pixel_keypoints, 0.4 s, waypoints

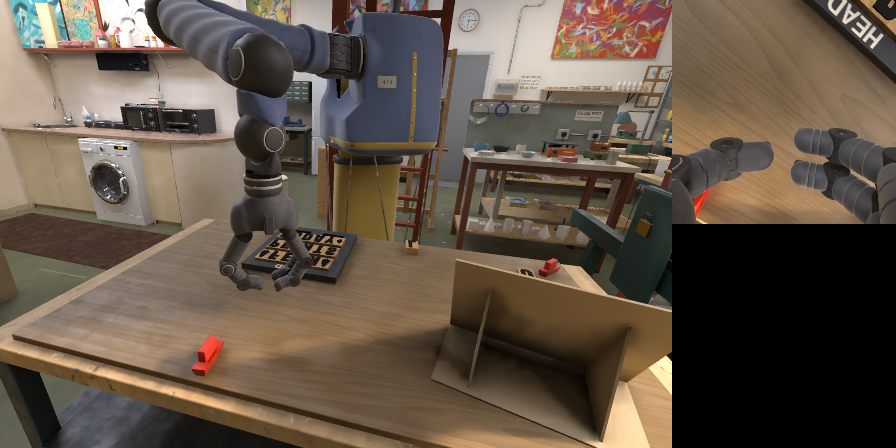R -122 112 584, -3 93 37, 94 -10 32, 15, tips 0 -20 158, 15 17 159, -15 17 159. Base. Camera 1266, 3 -93 -36

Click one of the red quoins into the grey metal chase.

R382536325377640346403641328t500500501i500501501m500502501 B500500500
